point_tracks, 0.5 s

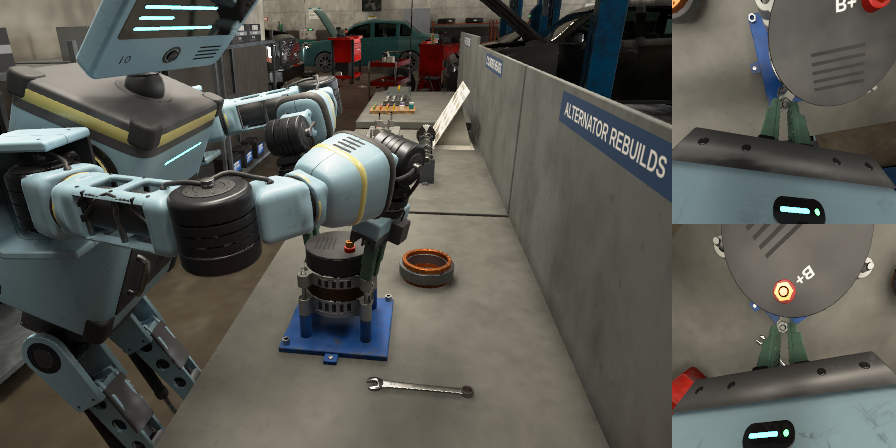R 59 80 845, -15 87 48, 55 -33 77, 12. L -47 30 974, 20 94 27, -54 34 -77, 12. Base. Camera 1397, -2 -92 -38
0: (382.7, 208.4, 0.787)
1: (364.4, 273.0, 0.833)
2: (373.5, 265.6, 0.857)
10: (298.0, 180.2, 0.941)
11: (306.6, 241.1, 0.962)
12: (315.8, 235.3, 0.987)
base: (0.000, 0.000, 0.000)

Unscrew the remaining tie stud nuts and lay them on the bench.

0: (384.5, 203.3, 0.806)
1: (371.5, 273.7, 0.828)
2: (368.1, 261.2, 0.871)
10: (294.4, 183.2, 0.924)
11: (310.2, 244.0, 0.948)
12: (309.8, 234.3, 0.992)
